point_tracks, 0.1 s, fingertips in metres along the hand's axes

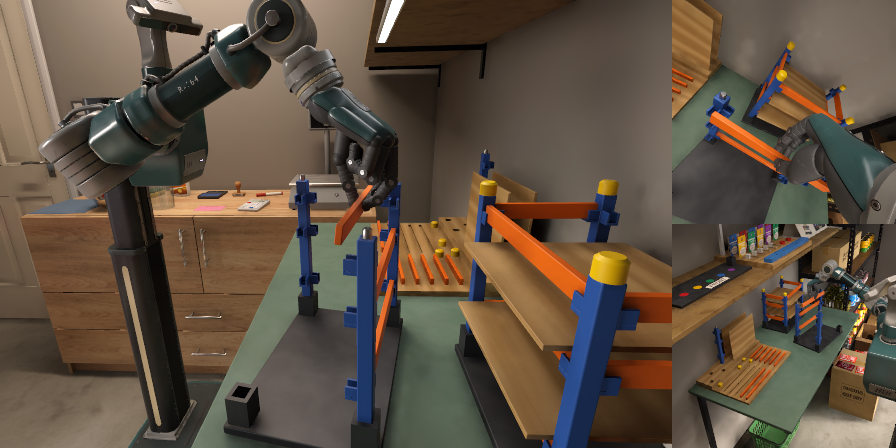R 34 -34 484, -5 94 33, 97 13 -22, 3, tips 15 37 124, 24 55 125, 6 55 125, -10 43 56, -22 42 51. Base. Camera 400, -2 -95 -31
0: (368.1, 100.9, 0.445)
1: (352.5, 195.9, 0.487)
2: (369.4, 197.8, 0.482)
3 thumb: (0.015, 0.037, 0.124)
4 index: (0.024, 0.055, 0.125)
5 middle: (0.006, 0.055, 0.125)
6 ring: (-0.010, 0.043, 0.056)
7 little: (-0.022, 0.042, 0.051)
base: (0.000, 0.000, 0.000)

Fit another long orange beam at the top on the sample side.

0: (380.4, 101.1, 0.440)
1: (361.0, 196.6, 0.482)
2: (376.1, 198.9, 0.478)
3 thumb: (0.017, 0.057, 0.116)
4 index: (0.022, 0.045, 0.121)
5 middle: (0.006, 0.045, 0.120)
6 ring: (-0.011, 0.043, 0.056)
7 little: (-0.021, 0.041, 0.051)
